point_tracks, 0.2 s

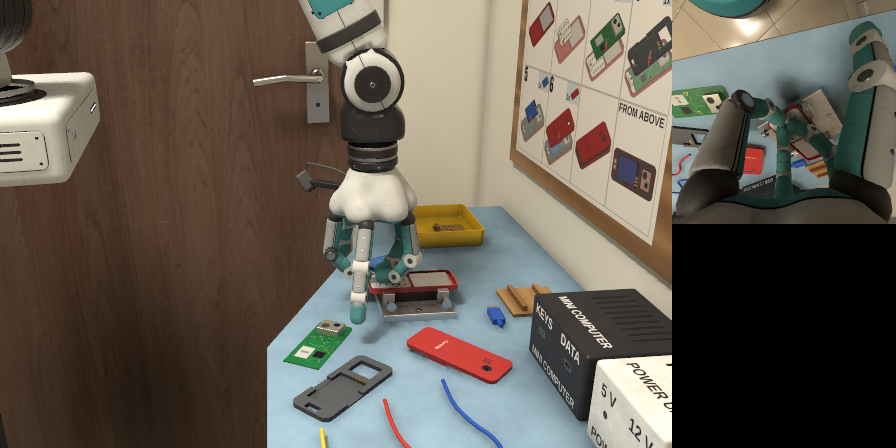R 48 70 852, 3 94 35, 100 -6 7, 6, tips 0 -10 133, 97 -32 140, 7 9 133, -7 9 133, -98 -32 140. Camera 400, -1 -94 -35
0: (372.1, 188.3, 0.810)
1: (363.2, 279.1, 0.851)
2: (383.2, 277.8, 0.853)
3: (0.000, -0.010, 0.133)
4: (0.097, -0.032, 0.140)
5: (0.007, 0.009, 0.133)
6: (-0.007, 0.009, 0.133)
7: (-0.098, -0.032, 0.140)

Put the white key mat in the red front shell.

0: (372.8, 189.3, 0.809)
1: (365.8, 280.0, 0.850)
2: (381.6, 279.0, 0.852)
3: (0.000, -0.007, 0.130)
5: (0.006, 0.007, 0.132)
6: (-0.004, 0.005, 0.131)
